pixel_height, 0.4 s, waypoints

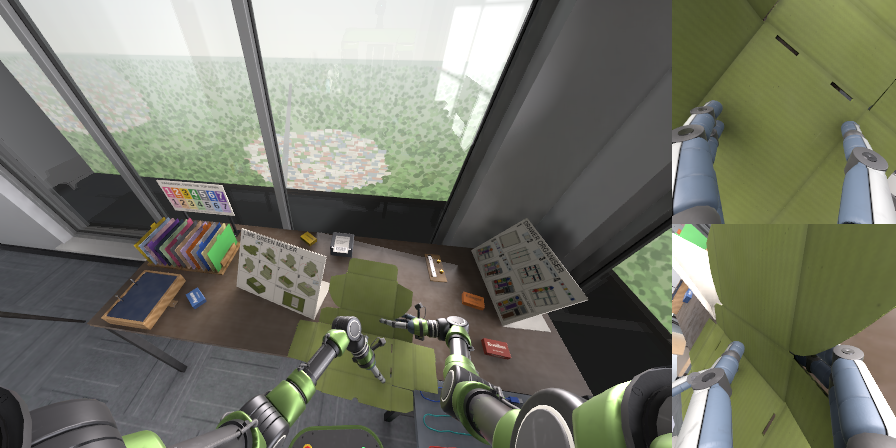R 236 924 407, -65 57 50, 76 49 43, 53, tips 0 -56 152, 12 15 147, -12 13 146. L 137 955 270, 35 92 17, 38 3 -93, 126, tips 0 75 146, 12 -74 147, -12 -75 146. Base. Camera 974, 0 69 73, 100 0 0

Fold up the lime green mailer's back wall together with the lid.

R392321049518484493499t500500500i500498499m500500501 L371358010497500501492t500495501m500504501 B500500500
